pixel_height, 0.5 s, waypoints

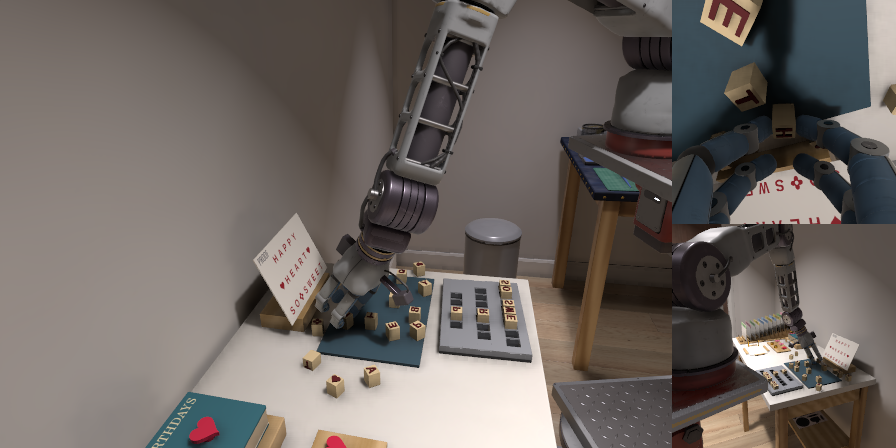R -21 452 680, -39 87 32, -63 0 -77, 16, tips 19 -16 147, 18 17 147, -18 15 147, -18 -15 147. Base. Camera 491, -2 40 92, 100 6 0

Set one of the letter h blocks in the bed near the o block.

R338291070500501500484t500509496i500485494m500487495r500513495 B500500500
